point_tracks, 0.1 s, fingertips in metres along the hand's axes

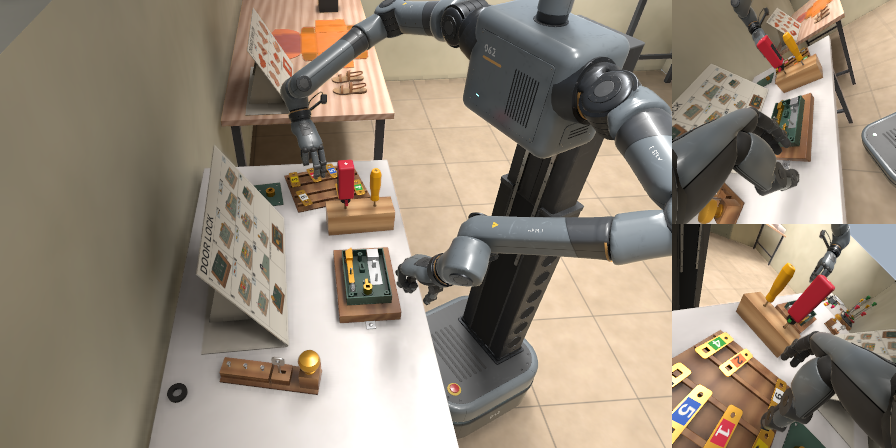R -66 -179 1489, -1 73 68, 36 64 -68, 82, tips 17 -2 124, 28 96 125, 6 96 125, -13 40 67. L 183 149 1095, 0 73 68, 62 54 -57, 34, tips 17 -22 124, 26 -72 124, 6 -72 125, -13 -40 66. Base. Camera 1005, -1 -73 -69
0: (311.8, 128.9, 1.407)
1: (307.3, 154.2, 1.524)
2: (318.6, 173.1, 1.454)
3 thumb: (0.017, -0.002, 0.124)
4 index: (0.028, 0.096, 0.125)
5 middle: (0.006, 0.096, 0.125)
6 ring: (-0.013, 0.040, 0.067)
10: (424.6, 253.1, 1.013)
11: (426.7, 298.2, 1.080)
12: (409.2, 283.2, 1.111)
13 thumb: (0.017, -0.022, 0.124)
14 index: (0.026, -0.072, 0.124)
15 middle: (0.006, -0.072, 0.125)
16 ring: (-0.013, -0.040, 0.066)
base: (0.000, 0.000, 0.000)

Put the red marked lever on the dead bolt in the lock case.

0: (313.0, 129.2, 1.460)
1: (308.5, 153.2, 1.577)
2: (319.7, 171.6, 1.509)
5 middle: (0.006, 0.097, 0.124)
10: (424.4, 253.1, 1.014)
11: (426.5, 298.2, 1.080)
12: (409.1, 283.3, 1.111)
14 index: (0.026, -0.071, 0.124)
